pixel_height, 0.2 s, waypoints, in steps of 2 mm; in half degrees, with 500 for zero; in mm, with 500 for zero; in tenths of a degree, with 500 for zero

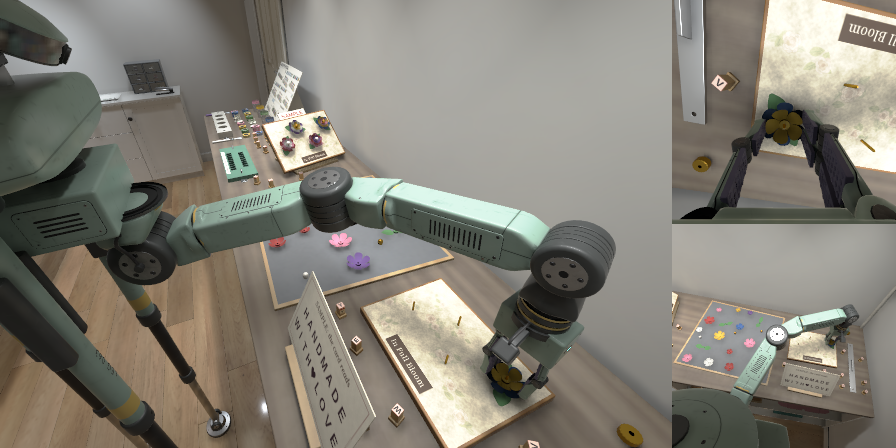R 260 493 262, 0 100 0, -55 0 84, 45. Base. Camera 1406, -2 58 81, 100 4 0

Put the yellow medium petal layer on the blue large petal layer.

R509372457500500500508 B500500500
